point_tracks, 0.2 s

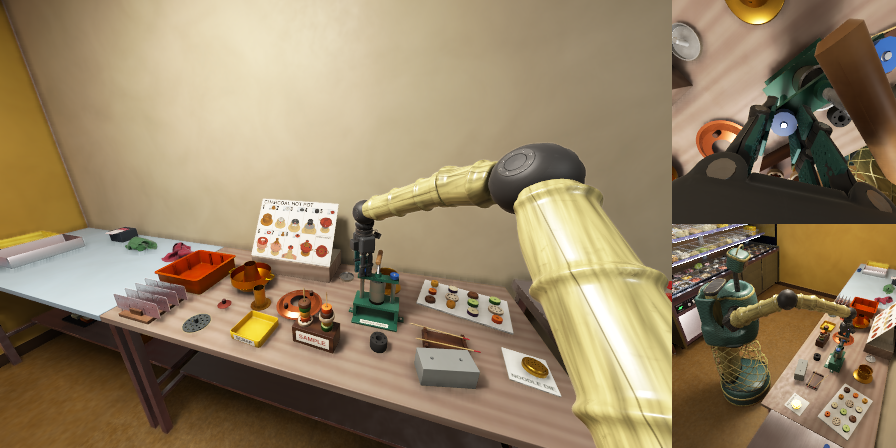R 105 176 868, 1 94 33, 34 31 -89, 27. Base. Camera 1452, 0 -95 -32
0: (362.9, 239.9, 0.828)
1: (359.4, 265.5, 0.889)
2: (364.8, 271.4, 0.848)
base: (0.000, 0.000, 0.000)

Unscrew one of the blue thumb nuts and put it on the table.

0: (363.1, 240.1, 0.829)
1: (357.9, 266.7, 0.882)
2: (366.4, 270.5, 0.855)
